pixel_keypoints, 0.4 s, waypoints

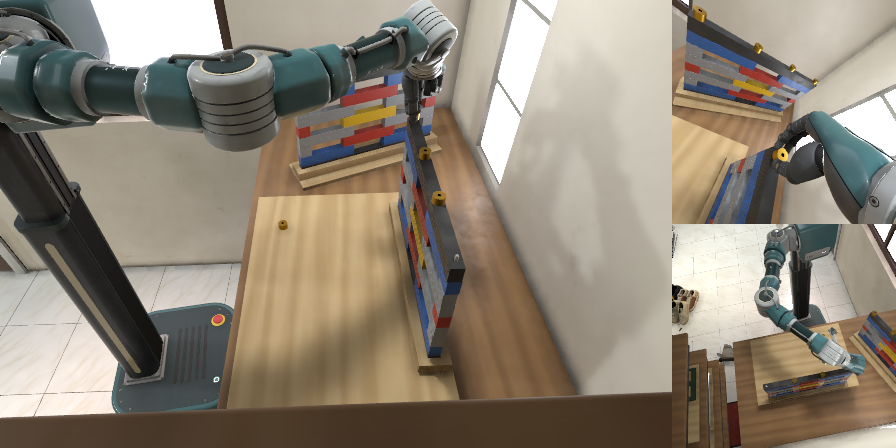R 155 -225 860, 10 71 70, 14 -71 69, 13, tips 15 32 125, 24 58 125, 6 61 126, -11 43 56, -22 41 51. Base. Camera 743, -2 -72 -70

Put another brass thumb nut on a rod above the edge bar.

R578246502576337507576329497t501517495i498492497m499490496r500500500l501499501 B500500500
